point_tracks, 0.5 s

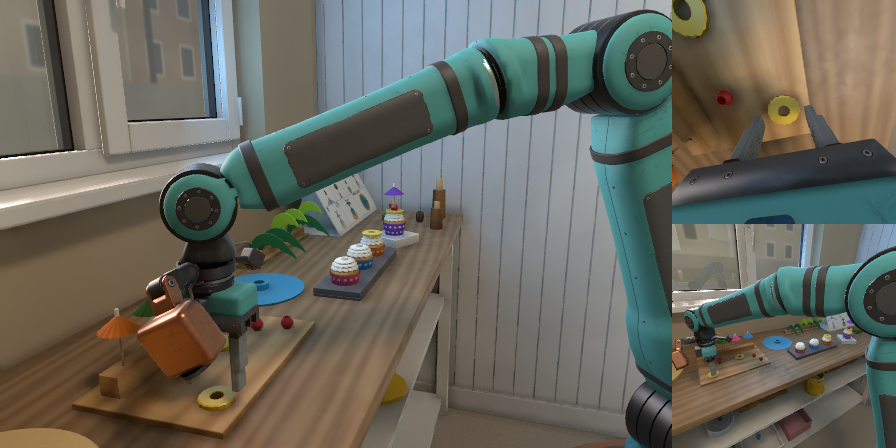R -153 192 631, 2 97 22, 95 5 -30, 56. Camera 373, -2 -97 -23
0: (206.9, 284.8, 0.604)
1: (188.1, 370.3, 0.642)
2: (241.1, 378.9, 0.619)

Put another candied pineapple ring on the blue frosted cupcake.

0: (208.3, 301.4, 0.609)
1: (189.8, 385.3, 0.647)
2: (242.3, 394.2, 0.624)
